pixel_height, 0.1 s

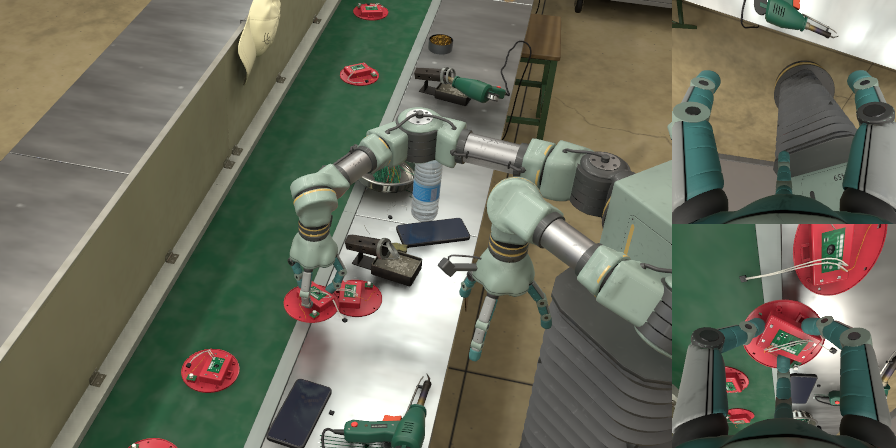R -17 1322 1426, 1 100 -2, 70 -2 -71, 49, tips 0 -32 146, 28 15 146, -29 16 146. L 281 1093 1115, 0 100 0, -50 0 86, 142, tips 0 82 147, 71 -41 147, -71 -41 147. Camera 1402, 1 63 78, 100 -2 0

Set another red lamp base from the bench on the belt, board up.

R303288080500524500485t500511496i486493496m515492494 L494320309500500500500
